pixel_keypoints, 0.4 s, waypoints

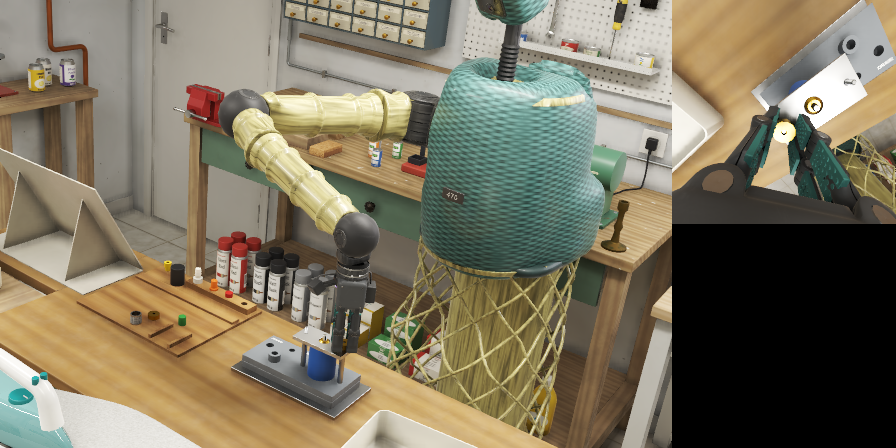R 17 232 1747, -10 91 40, -2 -40 92, 23. Camera 1042, 9 -91 -39

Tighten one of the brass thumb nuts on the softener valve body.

R515591500502674505514667495
